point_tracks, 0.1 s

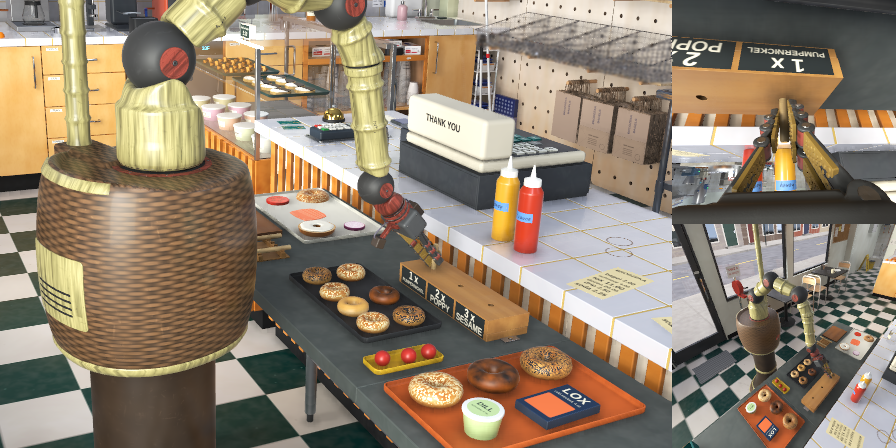R 235 79 2110, 53 59 61, -57 -29 77, 11. Base. Camera 1674, 4 -94 -33
0: (408.8, 226.6, 2.036)
1: (437.0, 257.8, 2.098)
2: (428.5, 253.7, 2.122)
base: (0.000, 0.000, 0.000)

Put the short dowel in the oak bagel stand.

0: (408.7, 227.8, 2.037)
1: (438.9, 260.1, 2.093)
2: (426.3, 254.1, 2.129)
